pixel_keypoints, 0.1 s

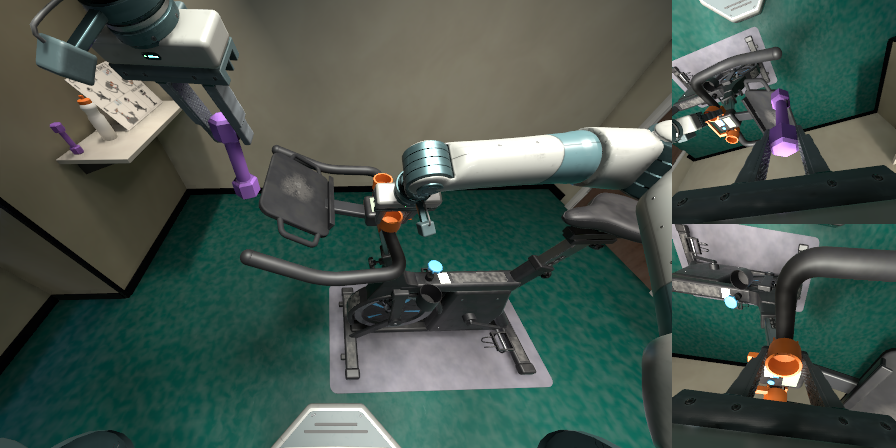R 144 -14 639, -1 29 96, -100 2 -1, 57. L -169 -146 392, 7 28 96, -99 -12 11, 40. Base. Head 0 47. Camera 1506, 0 -68 -73

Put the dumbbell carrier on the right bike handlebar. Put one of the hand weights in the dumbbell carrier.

R565472519566497514541497515 L345261496381361496410365499 B500500500
